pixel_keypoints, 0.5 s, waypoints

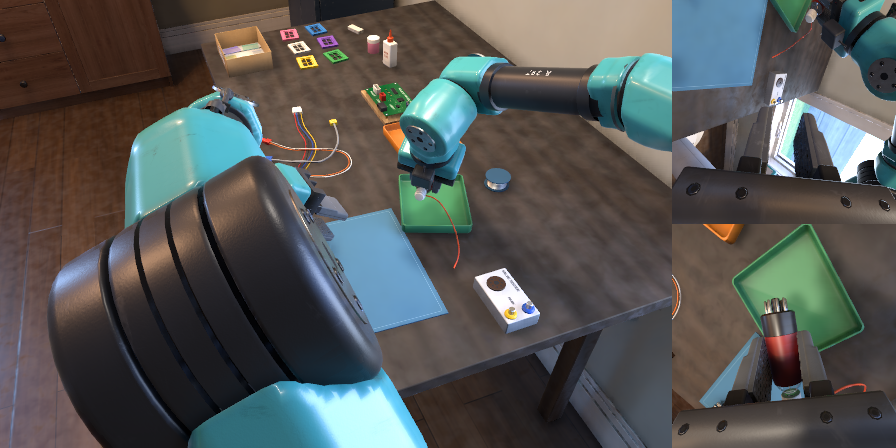R 158 -80 954, 9 35 93, 92 34 -22, 27. L -12 -7 728, 71 15 68, 52 -77 -38, 24. Camera 708, -4 -73 -69

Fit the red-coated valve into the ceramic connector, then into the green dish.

R598398566593436556605438562 L416466500499471500481509500
